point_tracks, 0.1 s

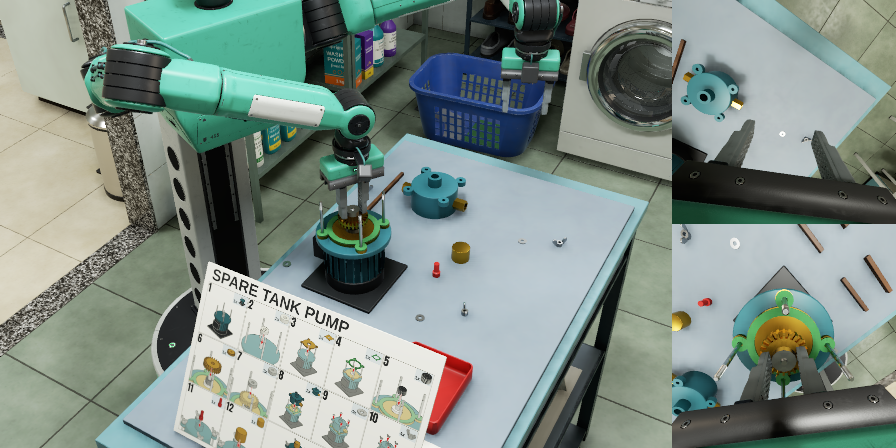R 32 -29 1558, 3 79 62, -91 27 -30, 30. L 391 -243 1690, 4 79 62, 98 8 -17, 68. Base. Camera 1123, -4 -79 -61
0: (350.7, 155.0, 1.484)
1: (363.5, 204.2, 1.566)
2: (339.7, 211.1, 1.550)
10: (530.4, 52.4, 1.616)
11: (545.9, 106.8, 1.682)
12: (502.4, 104.3, 1.697)
base: (0.000, 0.000, 0.000)

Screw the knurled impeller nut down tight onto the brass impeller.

0: (350.8, 154.9, 1.484)
1: (365.3, 203.6, 1.567)
2: (337.8, 211.6, 1.549)
10: (530.3, 52.5, 1.616)
11: (545.9, 106.8, 1.682)
12: (502.4, 104.4, 1.697)
